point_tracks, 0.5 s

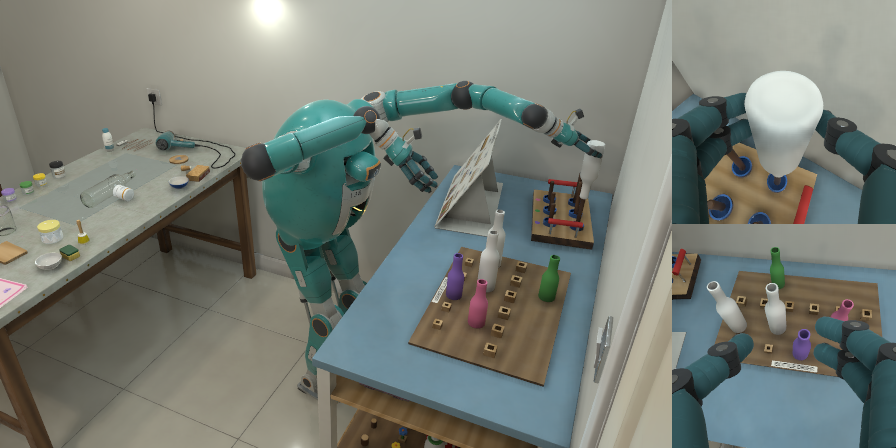R 253 -117 1528, 74 65 15, -27 49 -83, 47, tips 0 -33 145, 12 32 146, -12 31 147. L 794 -227 1772, 87 40 28, 4 51 -86, 44, tips 0 30 145, 12 -31 146, -12 -31 147. Base. Camera 1037, -1 -86 -51
0: (397.4, 148.6, 1.511)
1: (431.7, 173.6, 1.556)
2: (428.3, 184.5, 1.501)
3: (0.000, -0.033, 0.145)
4: (0.012, 0.032, 0.146)
5: (-0.012, 0.031, 0.147)
10: (562.4, 132.2, 1.738)
11: (596.6, 153.6, 1.744)
12: (587.7, 145.3, 1.800)
13: (0.000, 0.030, 0.145)
14: (0.012, -0.031, 0.146)
15: (-0.012, -0.031, 0.147)
base: (0.000, 0.000, 0.000)

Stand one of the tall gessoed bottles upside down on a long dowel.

0: (397.2, 148.6, 1.511)
1: (431.6, 173.5, 1.556)
2: (428.2, 184.5, 1.501)
3: (0.000, -0.032, 0.145)
10: (559.2, 146.4, 1.762)
11: (591.8, 166.5, 1.775)
12: (585.2, 159.8, 1.817)
13: (0.000, 0.006, 0.137)
14: (0.012, -0.012, 0.141)
15: (-0.012, -0.011, 0.142)
